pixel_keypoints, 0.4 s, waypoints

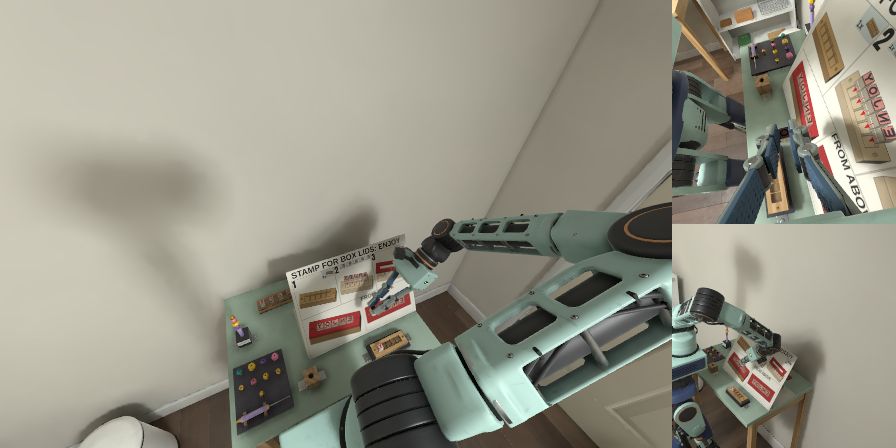R 119 236 652, -62 74 26, -40 -59 71, 14. Camera 786, 0 -77 -63

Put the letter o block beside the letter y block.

R581619536555662541550651530
